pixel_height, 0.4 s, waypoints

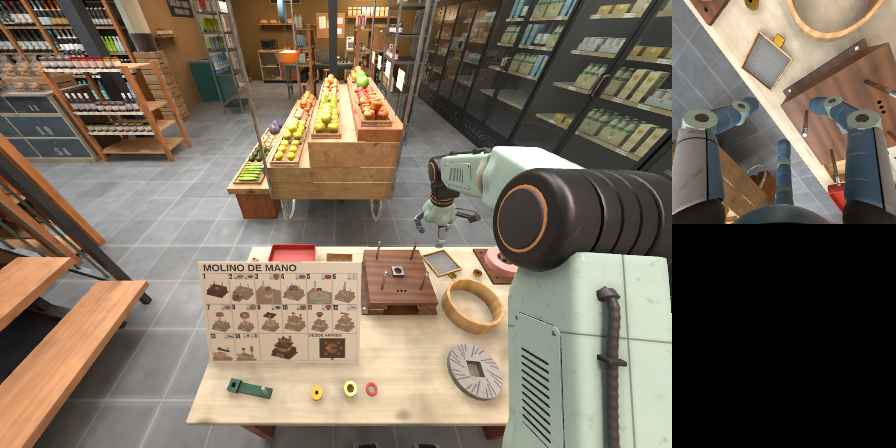R 322 505 525, 20 97 12, -89 23 -40, 66, tips 0 -41 146, 35 20 147, -35 21 147. Base. Head 0 41. Camera 717, 0 66 75, 100 0 0

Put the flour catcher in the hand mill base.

R403231215498518505501t500500500i500501500m500500500 B500500500
